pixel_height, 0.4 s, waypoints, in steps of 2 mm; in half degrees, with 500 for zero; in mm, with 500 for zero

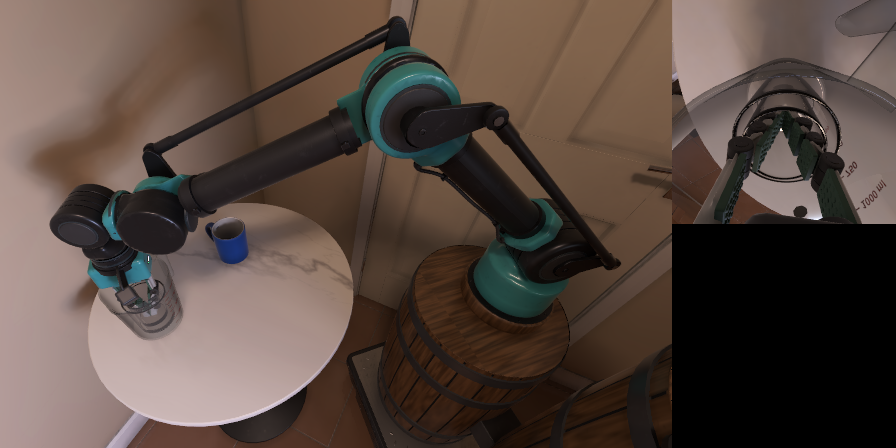R -347 611 354, 0 100 0, 94 0 35, 23. Camera 1391, 5 70 71, 100 -6 0

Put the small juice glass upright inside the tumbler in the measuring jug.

R149308385500500500489
